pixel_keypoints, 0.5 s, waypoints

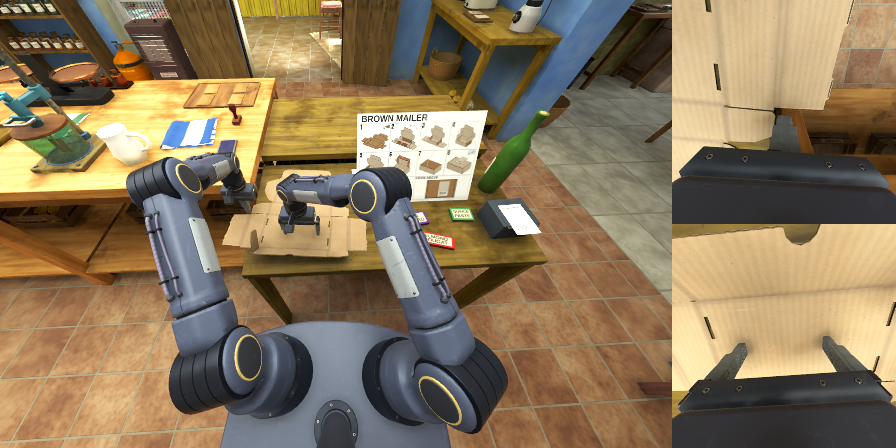R -127 27 828, 0 57 82, -100 -3 2, 110. L -352 -62 892, 0 58 81, -100 -3 2, 0. Base. Head 2 54. Camera 705, 0 -58 -81

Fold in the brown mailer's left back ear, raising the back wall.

R461484516484514512448513515 L404442497412474497417475497 B500500500 E501500
